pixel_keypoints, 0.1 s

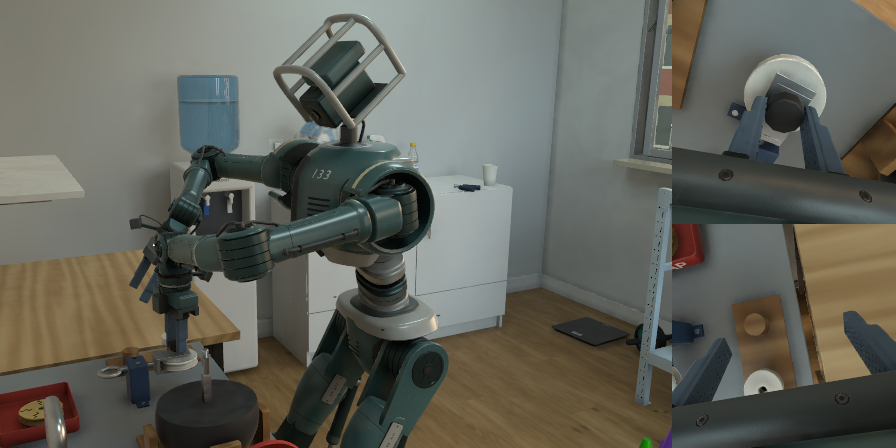R -456 153 1605, -49 87 -5, -45 -21 87, 104. L -334 250 1442, -3 98 22, 66 18 -73, 32. Base. Camera 679, 1 -97 -23

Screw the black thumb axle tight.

R330529500 L341595502343682502343670502 B500500500
